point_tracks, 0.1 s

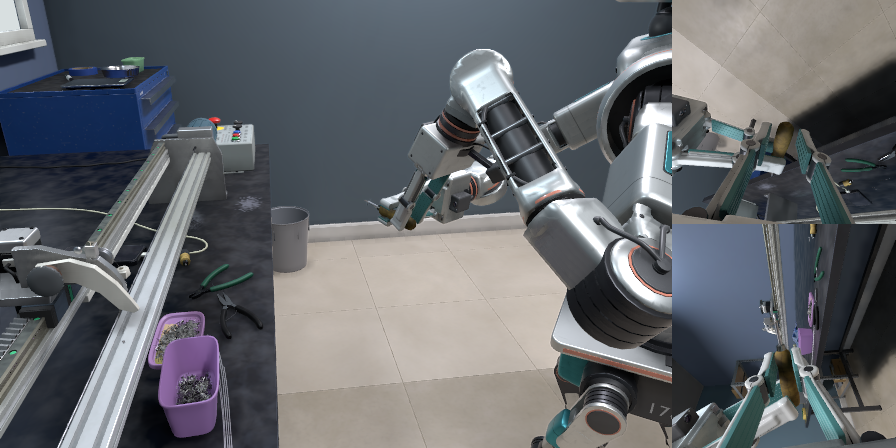R 98 -23 966, -79 24 -56, -6 88 48, 20. L 127 -15 921, -29 69 67, -76 26 -60, 36. Camera 468, -2 -92 -39
0: (435.3, 195.8, 1.033)
1: (390.8, 200.1, 0.957)
2: (388.3, 219.9, 0.976)
10: (438.2, 161.1, 0.840)
11: (397.9, 218.6, 0.904)
12: (419.8, 210.3, 0.937)

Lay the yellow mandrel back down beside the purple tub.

0: (435.4, 195.7, 1.033)
1: (390.2, 205.2, 0.961)
2: (388.9, 215.0, 0.971)
10: (438.2, 161.1, 0.840)
11: (405.0, 215.8, 0.914)
12: (412.8, 212.8, 0.926)
